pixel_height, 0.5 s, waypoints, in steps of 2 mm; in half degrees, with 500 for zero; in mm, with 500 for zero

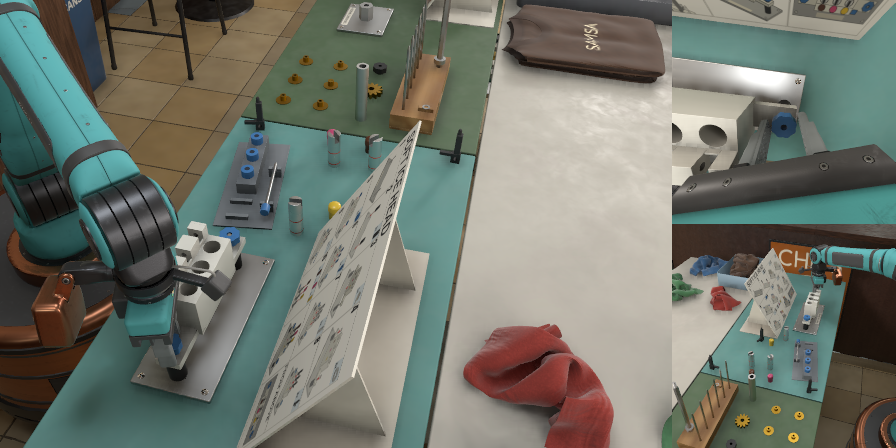R -217 691 475, 0 100 0, 9 0 -100, 39. Camera 1572, 0 70 71, 100 0 0

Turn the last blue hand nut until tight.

R167342441500391500498
